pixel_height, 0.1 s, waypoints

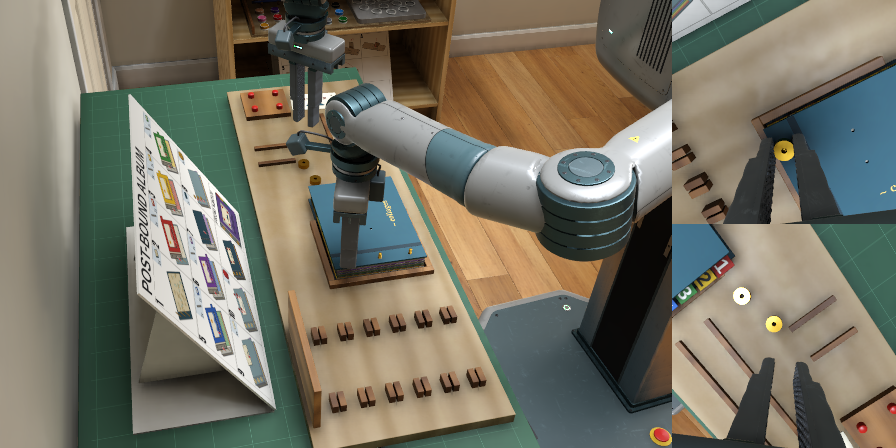R -31 820 1224, 0 100 0, -85 0 52, 20. L 45 858 902, -1 100 0, 9 0 100, 19. Base. Camera 924, 2 66 75, 100 -3 0

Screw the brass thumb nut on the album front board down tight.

R305115105499500499500 L348252067500552500492 B500500500
